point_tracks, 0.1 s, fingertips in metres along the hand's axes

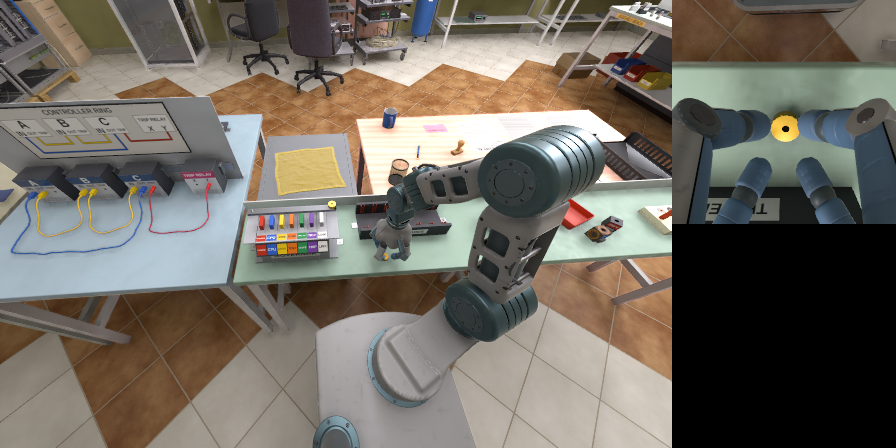R 170 88 787, 0 59 81, -76 -53 39, 36, tips 0 -27 157, 28 0 158, 0 27 157, -28 0 157. Base. Camera 739, 0 -59 -81
0: (393.2, 228.8, 0.690)
1: (393.2, 254.2, 0.776)
2: (379.1, 244.7, 0.798)
3 thumb: (0.000, -0.027, 0.157)
4 index: (0.028, 0.000, 0.158)
5 middle: (0.000, 0.027, 0.157)
6 ring: (-0.028, 0.000, 0.157)
base: (0.000, 0.000, 0.000)

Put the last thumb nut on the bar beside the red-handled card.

0: (392.2, 231.2, 0.699)
1: (392.3, 256.1, 0.785)
2: (378.3, 246.6, 0.806)
